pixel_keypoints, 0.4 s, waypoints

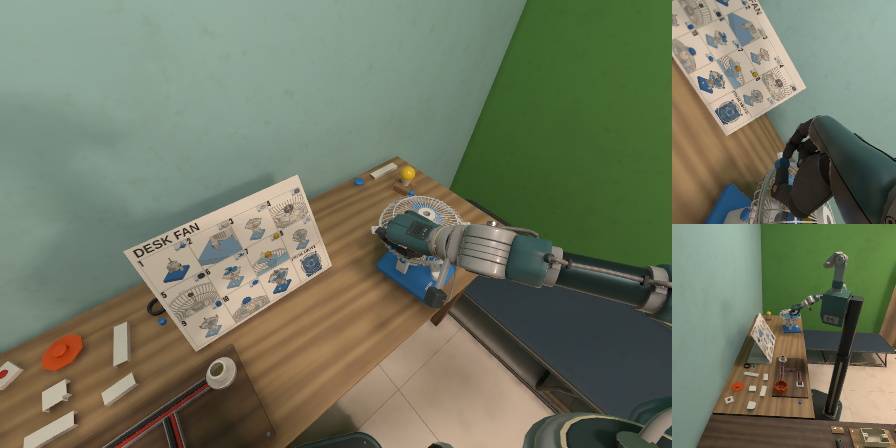R 131 50 613, -3 30 95, -80 -59 16, 3, tips 18 34 106, 18 60 107, 7 45 62, -10 43 56, -22 42 51. Base. Camera 722, 0 -66 -75

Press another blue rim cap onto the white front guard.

R599480486586527468578525467t501508496i501492495m500500500r500500500l501499501 B500500500
